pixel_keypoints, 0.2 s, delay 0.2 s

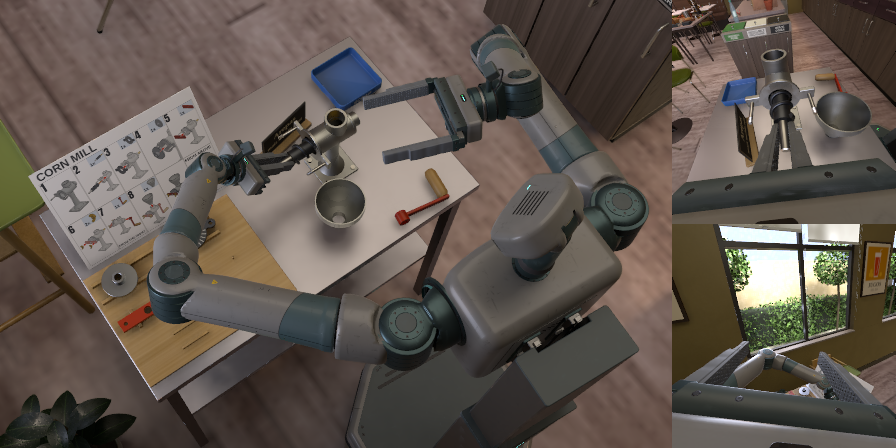R 76 -166 1437, -97 24 -5, -22 -75 62, 128. L -122 -149 1982, 62 -15 77, 58 75 -31, 16. Camera 1920, 4 -41 -91

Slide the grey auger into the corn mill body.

R608333500 L416410498453410500447400498
